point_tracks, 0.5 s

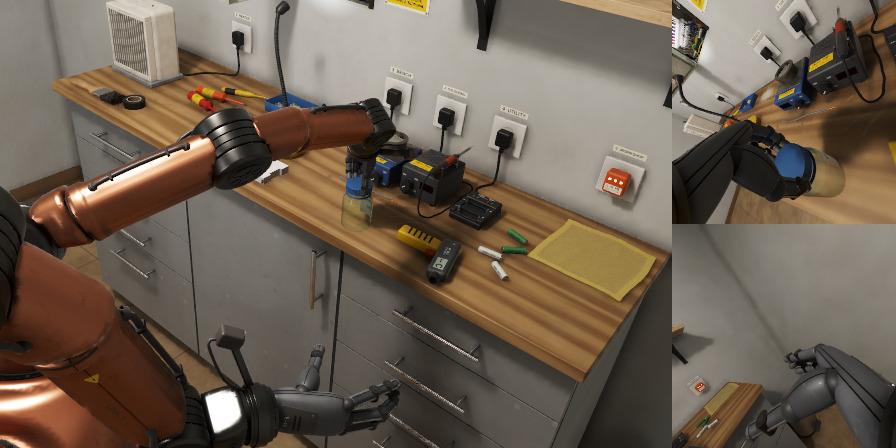R 22 168 741, 49 -33 81, 86 36 -37, 81, tips 13 -10 103, 18 89 104, 3 90 105, -11 90 102. L 54 -85 1334, -7 82 57, 9 58 -81, 46, tips 13 -10 105, 17 -67 105, 3 -69 106, -11 -64 102. Camera 1668, 6 -82 -57
0: (298.5, 430.6, 0.643)
1: (317.0, 350.0, 0.759)
2: (392.7, 389.2, 0.722)
3: (0.013, -0.010, 0.103)
4: (0.018, 0.089, 0.104)
5: (0.003, 0.090, 0.105)
6: (-0.011, 0.090, 0.102)
10: (366.3, 130.1, 1.266)
11: (362.7, 190.7, 1.307)
12: (358.9, 174.1, 1.361)
13: (0.013, -0.010, 0.105)
14: (0.017, -0.067, 0.105)
15: (0.003, -0.069, 0.106)
16: (-0.011, -0.064, 0.102)

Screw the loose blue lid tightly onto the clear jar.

10: (365.6, 134.0, 1.270)
11: (358.1, 191.8, 1.319)
12: (362.1, 179.4, 1.360)
13: (0.014, -0.043, 0.095)
14: (0.017, -0.049, 0.101)
15: (0.004, -0.058, 0.103)
16: (-0.010, -0.059, 0.101)
